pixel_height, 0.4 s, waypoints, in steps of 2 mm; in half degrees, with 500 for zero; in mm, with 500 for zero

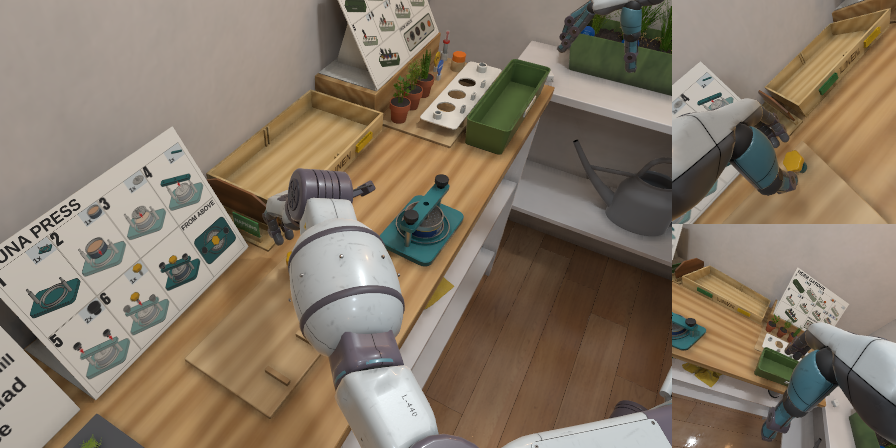R 554 530 1054, 0 100 0, -76 0 66, 119, tips 21 -14 152, 30 130 154, 6 130 155. L -79 760 712, 0 100 0, 62 0 -78, 55, tips 21 -20 153, 33 -95 155, 9 -96 154. Camera 1756, 0 70 71, 100 0 0

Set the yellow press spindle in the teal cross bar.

R596053613t500500500i500500500m500500500 L295255483500500500475t500485500i500511500m500510500
